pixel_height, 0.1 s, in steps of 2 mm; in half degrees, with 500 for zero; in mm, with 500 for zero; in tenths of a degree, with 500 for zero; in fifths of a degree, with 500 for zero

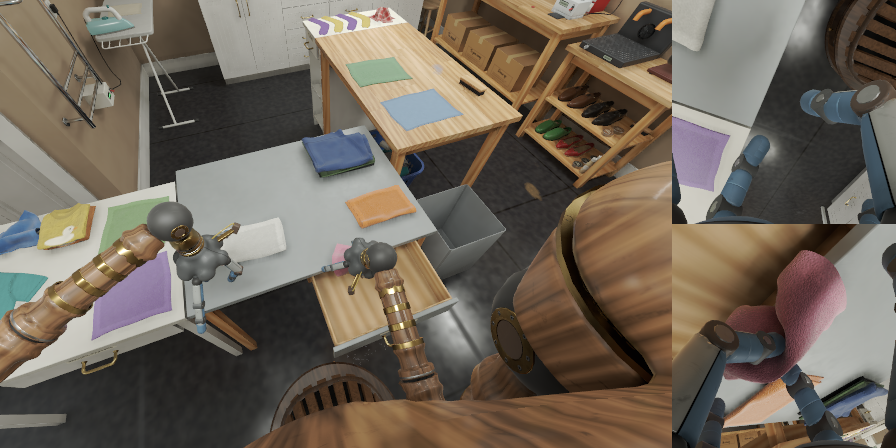R 70 896 454, -17 88 44, -32 -47 82, 2, tips 0 -12 174, 116 0 177, -11 10 175, -116 0 177. L -338 749 317, -1 100 -1, 100 1 0, 50, tips 0 35 179, 143 0 160, 0 -35 179, -146 0 157. Base. Head -20 56. Camera 1765, 0 83 56, 100 0 0

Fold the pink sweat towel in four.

R354260430500500500498t500521484i500500500m511463469r500500500 L217276508t500500500i504500496m500500500r500500500 B500500500 E501500
